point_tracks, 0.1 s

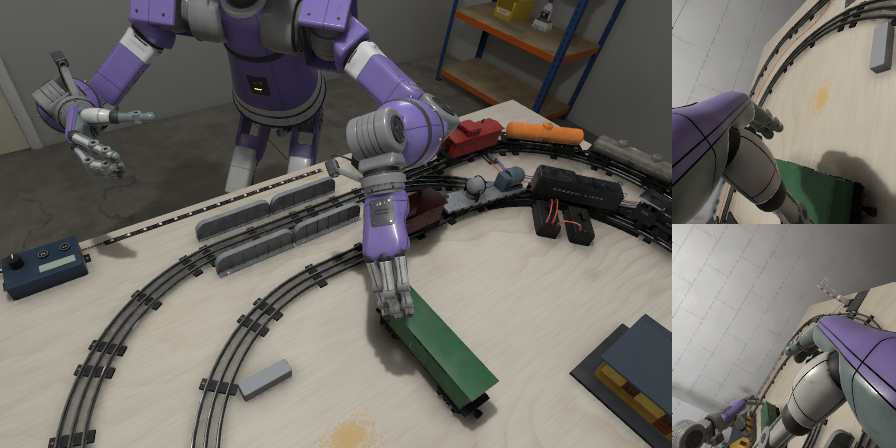R -329 -140 689, 99 13 -9, -16 72 -68, 96, tips 15 -12 123, 21 106 124, 4 106 125, -13 107 122. L 88 88 653, 32 79 53, 19 -60 78, 96, tips 15 12 123, 21 -106 124, 4 -106 125, -13 -107 122. Camera 642, 7 -71 -70
0: (61.3, 127.8, 0.700)
1: (147.0, 116.2, 0.728)
2: (112.0, 158.3, 0.649)
3: (0.015, -0.012, 0.123)
4: (0.021, 0.106, 0.124)
5: (0.004, 0.106, 0.125)
6: (-0.013, 0.107, 0.122)
10: (370.7, 218.7, 0.589)
11: (395.4, 256.0, 0.698)
12: (389.0, 309.9, 0.608)
13: (0.015, 0.012, 0.123)
14: (0.021, -0.106, 0.124)
15: (0.004, -0.106, 0.125)
16: (-0.013, -0.107, 0.122)

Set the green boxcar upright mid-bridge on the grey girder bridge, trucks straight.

0: (61.4, 127.9, 0.700)
1: (147.0, 116.3, 0.728)
2: (112.1, 158.4, 0.650)
10: (373.6, 228.4, 0.597)
11: (406.7, 260.0, 0.701)
12: (379.4, 315.5, 0.630)
